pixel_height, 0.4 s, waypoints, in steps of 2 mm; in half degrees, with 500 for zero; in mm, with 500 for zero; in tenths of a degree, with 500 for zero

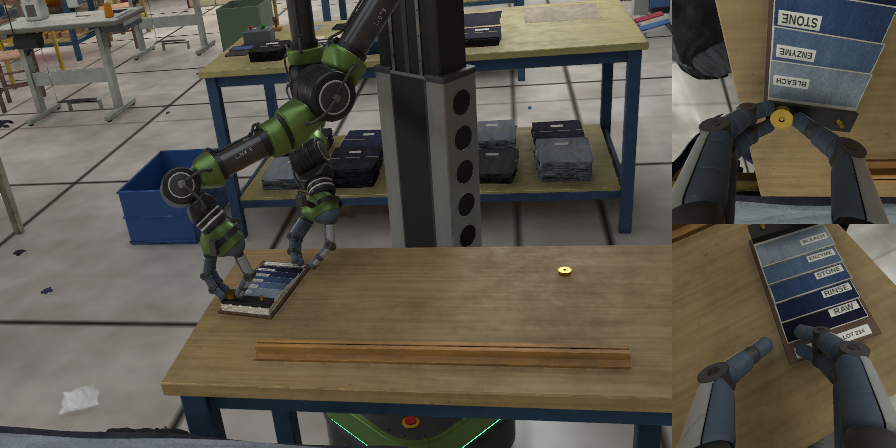R -156 781 1450, -37 76 -53, -82 0 57, 24, tips 0 -21 145, 12 20 147, -12 20 147. L -302 765 1321, -2 100 0, 95 2 -31, 18, tips 0 17 145, 12 -18 146, -12 -17 147. Base. Camera 1670, -5 44 90, 99 12 0

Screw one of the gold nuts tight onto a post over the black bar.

R306260442501500499503t500500500i500500500m500505502 L231291451500500500482t500469482i500528487m500527487 B500500500
